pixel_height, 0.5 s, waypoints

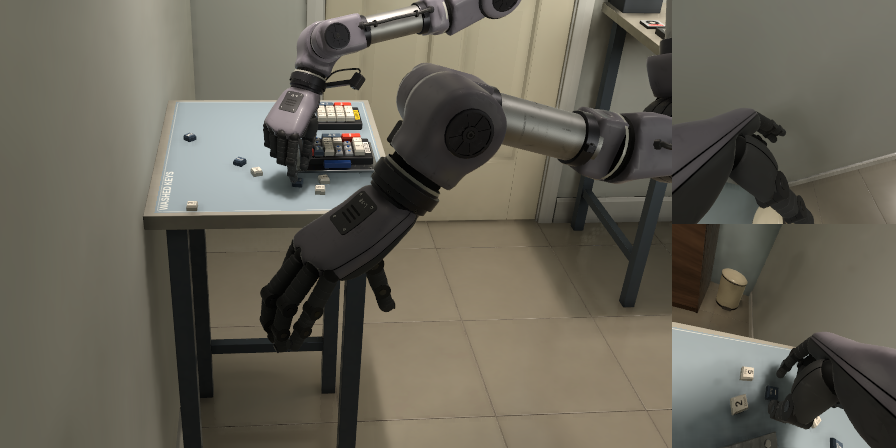R -46 668 1312, 0 100 1, -47 1 -88, 19, tips 15 23 124, 23 70 126, 5 44 74, -11 40 66, -27 38 59. L 12 486 651, 0 100 0, 94 0 35, 96, tips 15 12 123, 26 -105 124, 5 -106 125, -16 -106 122, -40 -102 103. Base. Camera 700, 2 51 86, 100 -4 0

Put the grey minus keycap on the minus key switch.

R296175018500500500494t500503500i500493499m500500500r500500500l500500499 L330311214 B500500500
